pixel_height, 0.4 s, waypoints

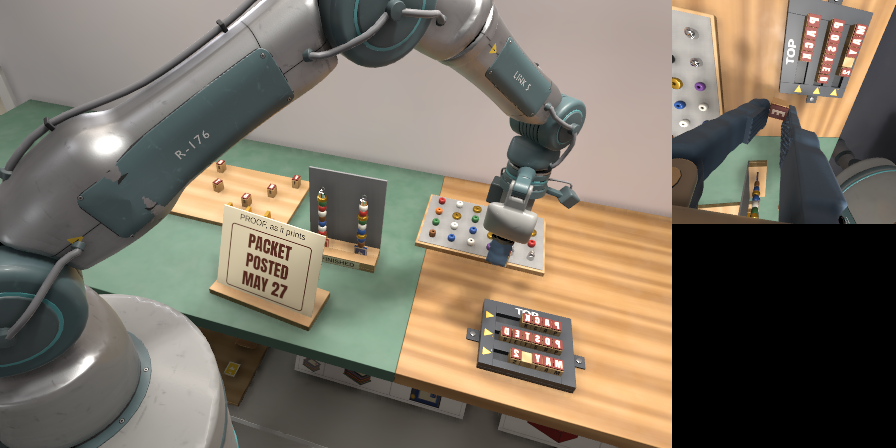R 285 563 582, -7 99 -11, -45 -14 -88, 19. Base. Camera 686, 1 65 76, 100 -2 0

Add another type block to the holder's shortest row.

R511301068499481499496 B500500500
